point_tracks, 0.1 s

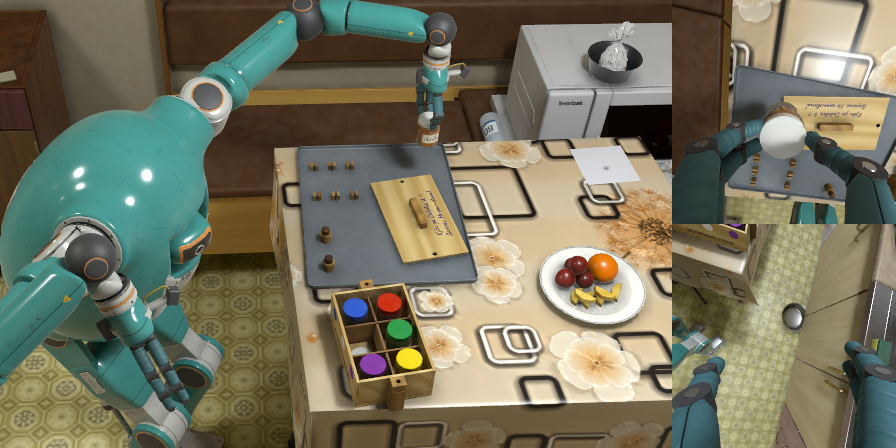R -267 228 1416, 34 76 55, 37 43 -82, 126, tips 0 -75 146, 12 74 147, -12 74 147. L 220 -250 2134, -2 73 68, 22 67 -71, 43, tips 0 30 145, 12 -30 146, -12 -29 147. Base. Camera 2241, 3 -72 -70
0: (127.4, 314.9, 1.350)
1: (153.2, 344.3, 1.476)
2: (173.7, 397.2, 1.356)
3: (0.000, -0.075, 0.146)
4: (0.012, 0.074, 0.147)
5: (-0.012, 0.074, 0.147)
10: (433.7, 72.9, 2.053)
11: (432.7, 124.1, 2.112)
12: (425.0, 108.5, 2.157)
13: (0.000, 0.030, 0.145)
14: (0.012, -0.030, 0.146)
15: (-0.012, -0.029, 0.147)
base: (0.000, 0.000, 0.000)

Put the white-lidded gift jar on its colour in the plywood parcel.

0: (127.2, 315.1, 1.350)
1: (153.1, 344.5, 1.476)
2: (173.6, 397.3, 1.356)
10: (429.2, 85.5, 2.014)
11: (427.2, 135.4, 2.078)
12: (421.3, 123.2, 2.112)
13: (0.000, 0.003, 0.135)
14: (0.012, -0.009, 0.140)
15: (-0.012, -0.007, 0.140)
